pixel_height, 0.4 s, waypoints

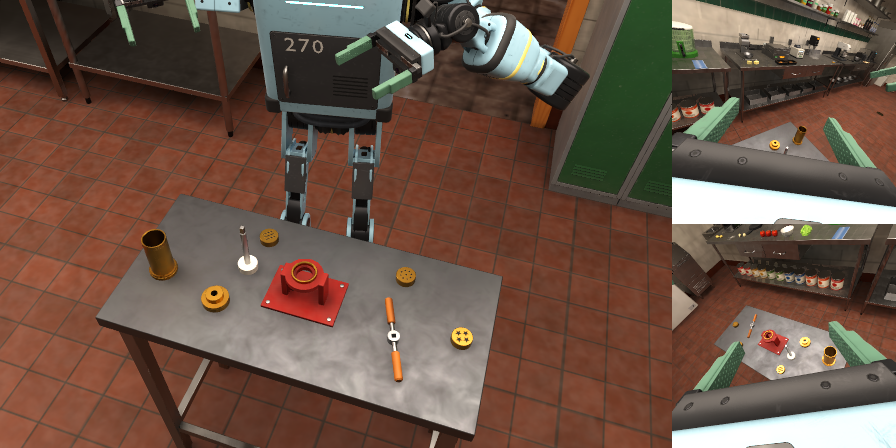R -315 619 1011, 31 51 -80, -94 5 -34, 110. L 51 629 897, -84 18 -52, -52 1 85, 110. Base. Camera 1140, 1 76 65, 100 -1 0

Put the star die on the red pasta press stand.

R163030521 L386122435506481491500 B500499500
